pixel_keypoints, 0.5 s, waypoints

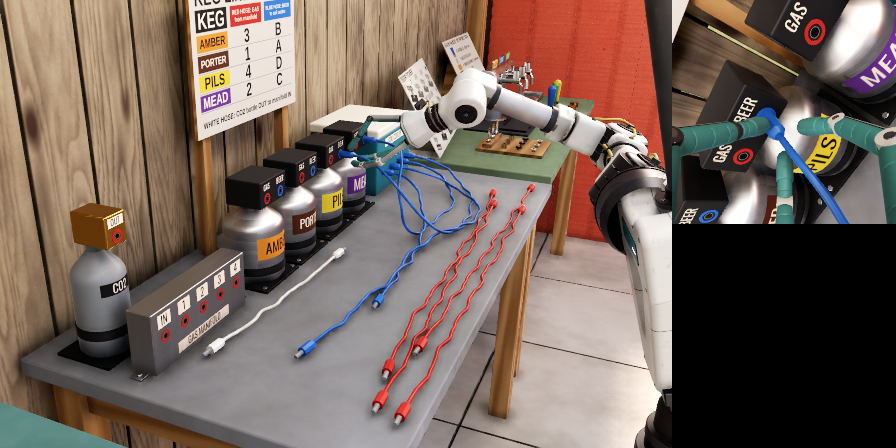R 47 -158 1618, -79 32 53, 45 88 13, 28, tips 0 -22 199, 17 10 199, -17 11 199. Base. Camera 643, 0 -93 -37

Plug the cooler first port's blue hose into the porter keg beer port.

R569354481520370480531402481t500501500i502500500m498500500 B500500500
